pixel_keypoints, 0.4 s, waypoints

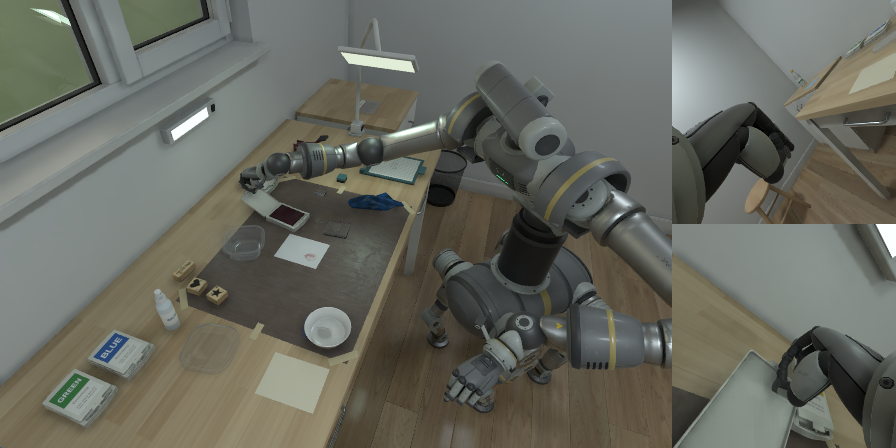R -302 -116 1380, -21 64 74, -82 -53 22, 0, tips 15 31 90, 17 42 91, 5 37 54, -8 34 49, -18 34 44. L 222 343 786, -43 84 33, 72 9 69, 0, tips 18 -37 67, 15 -40 104, 5 -36 62, -8 -33 56, -19 -32 50. Camera 874, 0 -75 -66

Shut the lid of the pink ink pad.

R421401473419442477414437476t501504498i500497497m500500500r500500500l500500500 L644691500t500499500i499499501m500500500r500500500
